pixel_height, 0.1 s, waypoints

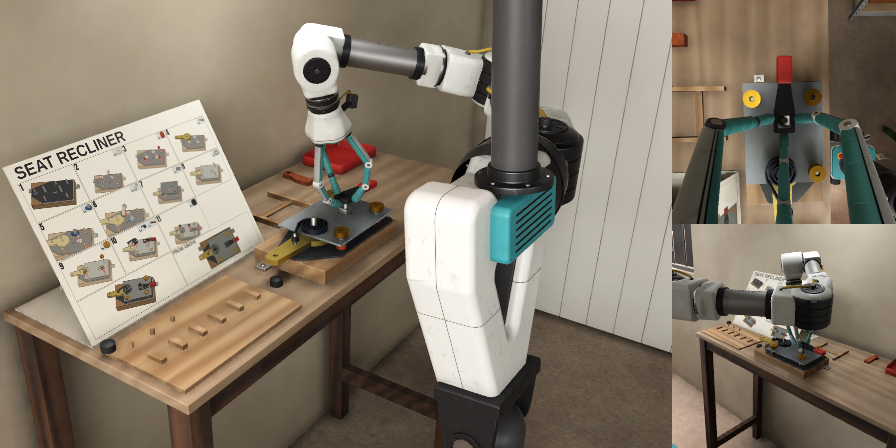R 19 620 1378, 18 96 20, 42 11 -90, 29, tips 0 -23 199, 20 12 199, -14 8 198. Base. Camera 708, 0 44 90, 100 -1 0

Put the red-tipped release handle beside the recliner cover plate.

R342206068499500501485t500507498i492490497m501499499 B500500500
